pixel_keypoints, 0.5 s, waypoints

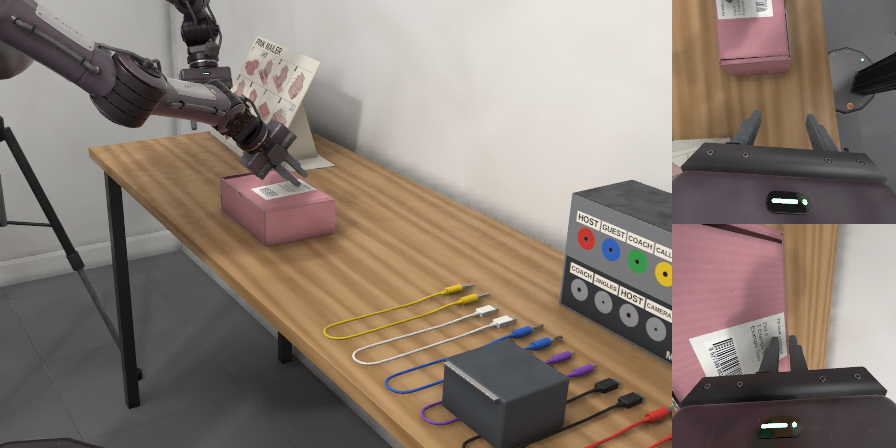R -78 -98 1734, 60 53 60, 61 -78 8, 13. L -279 -225 1880, 13 99 -4, -95 11 -30, 64. Base. Camera 1446, 1 -93 -37

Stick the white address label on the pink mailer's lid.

R402334463431411463453368465 L368269500356350500393346500 B500500500
